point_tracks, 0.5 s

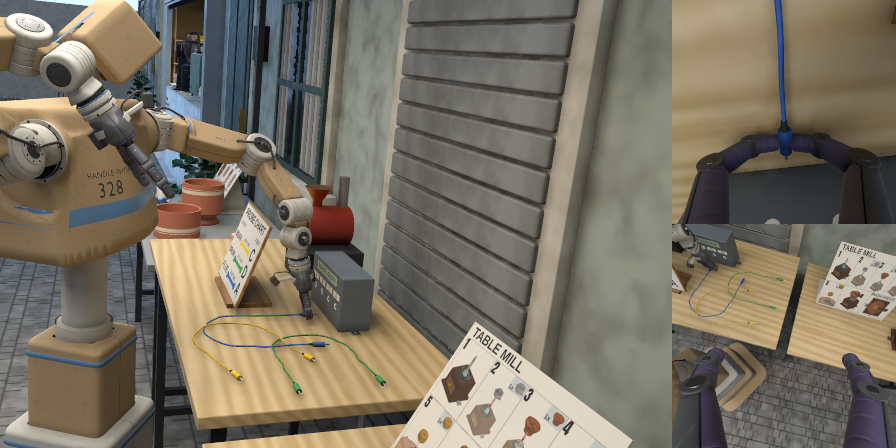R -314 -68 1191, 46 77 45, 51 18 -84, 126, tips 0 -74 146, 0 74 147. L -78 261 1923, 13 95 27, -19 -24 95, 6, tips 0 13 129, 0 -10 130. Base. Camera 710, 9 -97 -23
0: (111.6, 126.4, 1.137)
1: (141.9, 178.7, 1.252)
2: (166.7, 189.8, 1.130)
3: (0.000, -0.074, 0.146)
4: (0.000, 0.074, 0.147)
10: (300.8, 276.2, 1.891)
11: (306.3, 314.5, 1.936)
12: (307.7, 318.0, 1.911)
13: (0.000, 0.013, 0.129)
14: (0.000, -0.010, 0.130)
base: (0.000, 0.000, 0.000)

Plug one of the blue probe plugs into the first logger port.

0: (111.7, 126.4, 1.138)
1: (142.0, 178.6, 1.252)
2: (166.8, 189.8, 1.130)
10: (301.9, 265.3, 1.878)
11: (305.3, 304.4, 1.922)
12: (306.5, 307.1, 1.903)
13: (0.000, 0.007, 0.126)
14: (0.000, 0.001, 0.123)
